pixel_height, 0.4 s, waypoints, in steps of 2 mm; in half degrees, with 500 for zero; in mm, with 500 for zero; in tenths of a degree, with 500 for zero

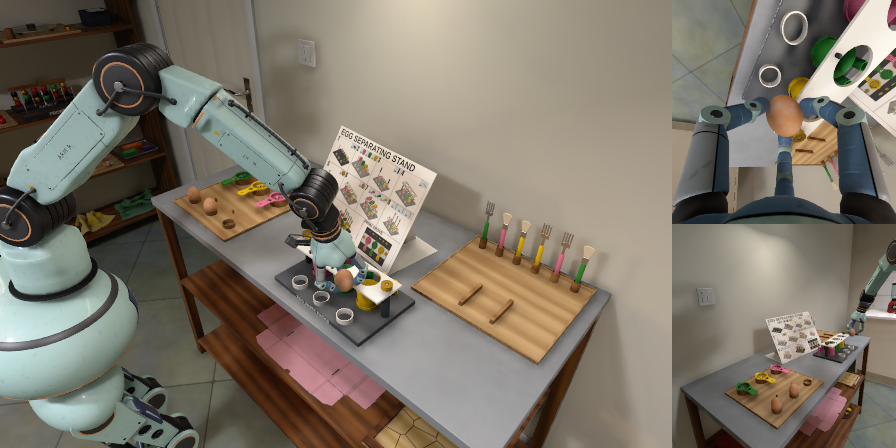R 1 634 733, 20 96 19, 71 -28 65, 39, tips 0 -28 147, 23 15 146, -23 15 147. Base. Camera 1596, -1 55 83, 100 2 0

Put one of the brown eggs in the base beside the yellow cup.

R343298451500500500485t500504499i493497498m509496497 B500500500
